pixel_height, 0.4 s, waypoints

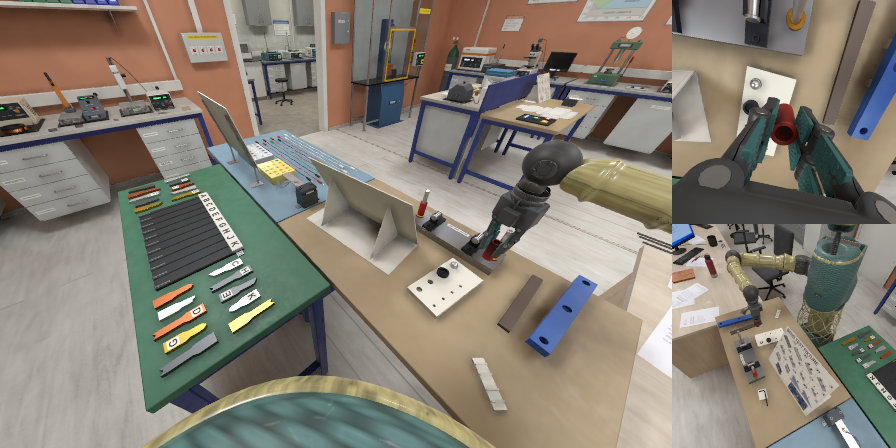R 422 431 413, -1 100 -1, 51 0 -86, 23. Base. Camera 613, 0 65 76, 100 0 0

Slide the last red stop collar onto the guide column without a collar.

R526212213501500499478 B500500500
